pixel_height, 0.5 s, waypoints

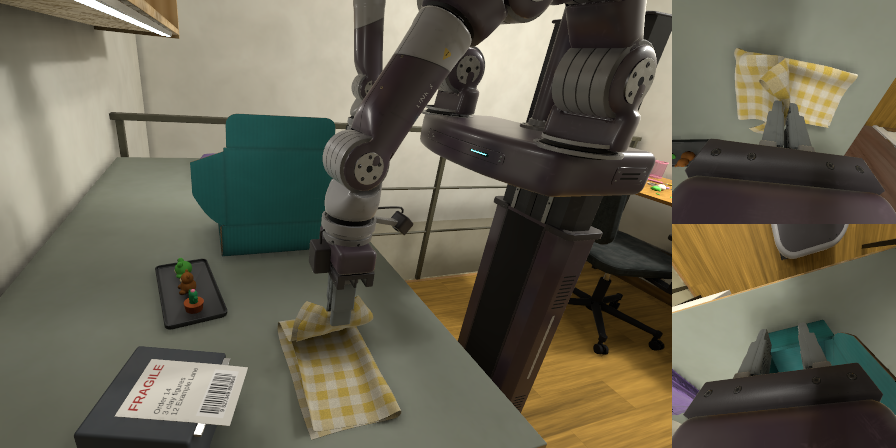R 65 263 895, -6 100 -2, 24 0 -97, 40. L 34 325 423, 0 100 0, 29 0 -96, 9. Base. Camera 413, 4 40 91, 100 -9 0

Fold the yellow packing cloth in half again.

R350178149 L351379033499500500496 B500500500
